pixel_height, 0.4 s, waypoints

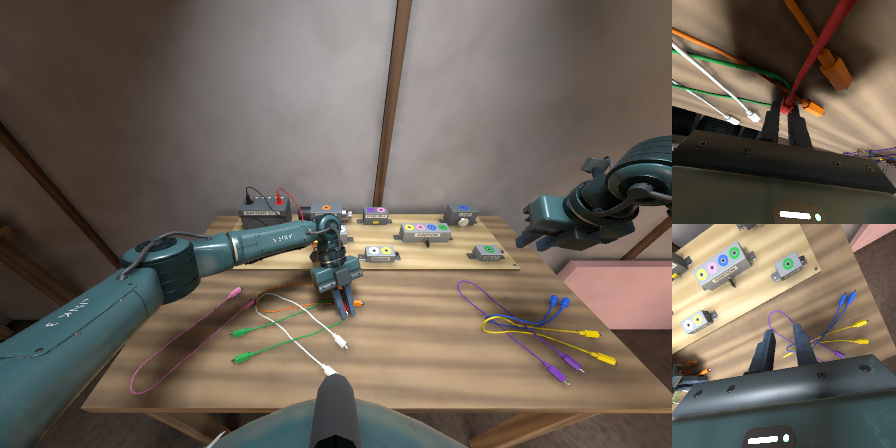R 383 298 321, 11 91 41, 97 0 -26, 26. L 26 496 296, 25 82 -52, 90 0 44, 13. Base. Head 0 38. Camera 512, 0 62 79, 100 0 0

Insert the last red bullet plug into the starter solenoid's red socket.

R531242214 L346306030500500500488 B500500500 E503499
